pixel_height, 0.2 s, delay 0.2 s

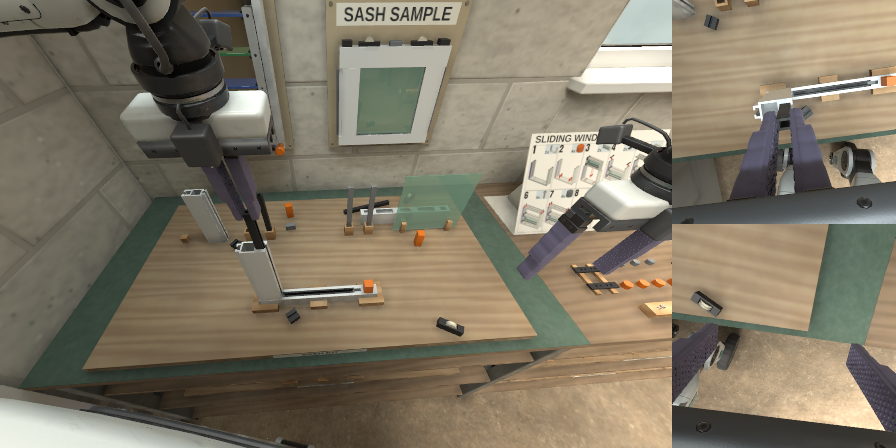R 389 338 226, 0 100 0, 100 0 7, 128. L -137 246 269, -1 99 15, 100 0 7, 13. Base. Head 10 46. Camera 568, 0 72 70, 100 0 0

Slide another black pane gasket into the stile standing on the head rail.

R566266231 L255235261500500500488 B500500500 E499500
